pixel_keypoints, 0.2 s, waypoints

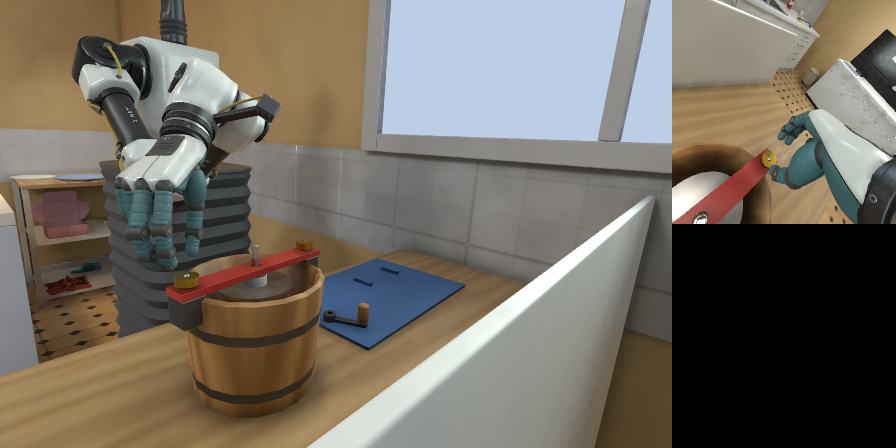R -184 32 430, 1 99 17, -18 17 -97, 40, tips 15 19 124, 24 74 125, 7 74 125, -10 40 64, -22 40 58. Base. Camera 366, 4 -97 -23

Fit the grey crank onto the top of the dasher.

R325378500352531478314544494t500500500i500501500m500500500r500500502l500500501 B500500500
